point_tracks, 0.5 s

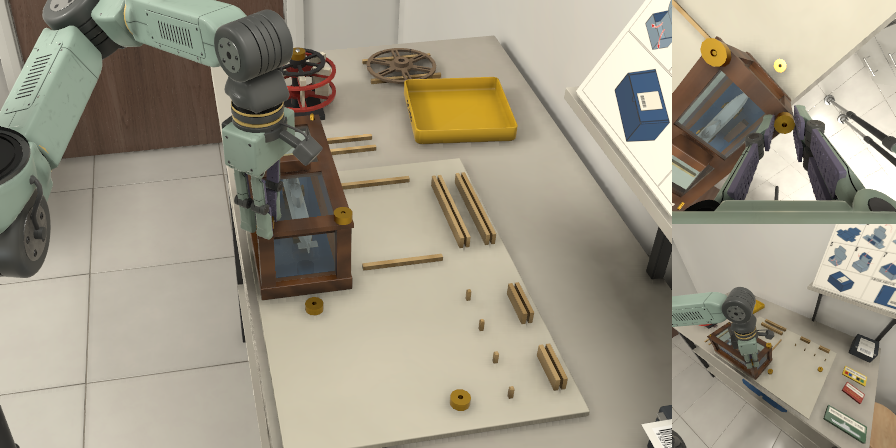R -94 -12 1197, 0 78 62, -53 53 -67, 24. Base. Camera 891, 0 -78 -62
0: (258.6, 136.8, 1.123)
1: (273.1, 205.1, 1.212)
2: (253.7, 222.6, 1.182)
base: (0.000, 0.000, 0.000)

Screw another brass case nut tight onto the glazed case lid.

0: (259.3, 138.5, 1.124)
1: (278.8, 216.9, 1.195)
2: (248.5, 213.5, 1.201)
